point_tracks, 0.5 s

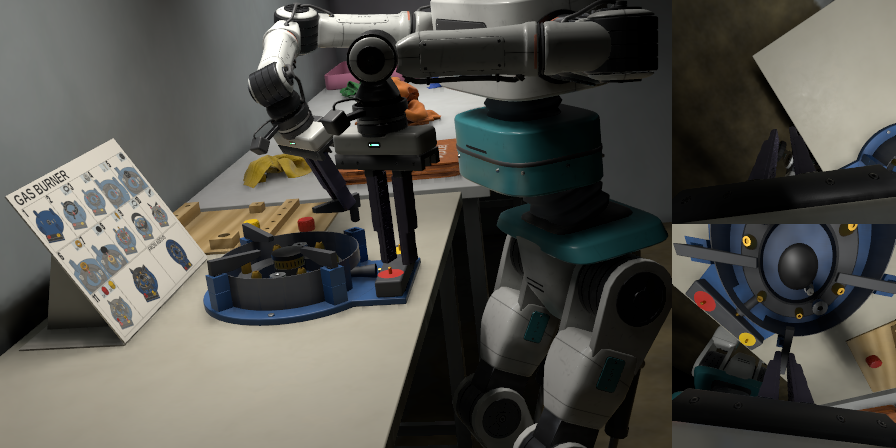R 14 -43 1798, 48 74 47, -56 -16 81, 11. L 82 38 1311, 14 95 27, -82 -5 57, 21. Base. Camera 587, -14 -95 -28
0: (310.1, 147.4, 1.741)
1: (347.8, 200.3, 1.785)
2: (337.9, 197.9, 1.811)
10: (386.4, 163.4, 1.279)
11: (384.7, 251.0, 1.323)
12: (411.1, 252.9, 1.300)
base: (0.000, 0.000, 0.000)

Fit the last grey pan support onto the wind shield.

0: (311.1, 147.3, 1.739)
1: (347.3, 200.1, 1.786)
2: (341.1, 198.6, 1.803)
10: (386.3, 163.2, 1.279)
11: (384.6, 250.8, 1.323)
12: (411.0, 252.7, 1.300)
